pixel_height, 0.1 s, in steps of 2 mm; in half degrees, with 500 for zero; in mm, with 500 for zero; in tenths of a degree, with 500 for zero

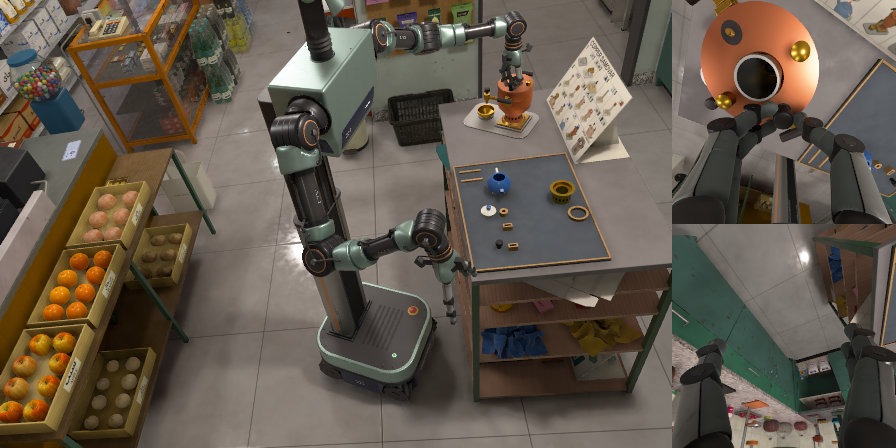R 104 1125 807, 27 96 -12, 42 0 91, 126, tips 0 -75 146, 12 74 147, -12 74 147. L 448 1185 1790, 0 100 0, 39 0 -92, 16, tips 0 18 146, 12 -15 148, -12 -15 148. Base. Camera 2268, -14 70 70, 98 19 0

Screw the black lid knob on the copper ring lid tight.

R460294572500500500500t500500500i500500500m500500500 L511082541500534500484t500486494i500509495m500510495 B500500500
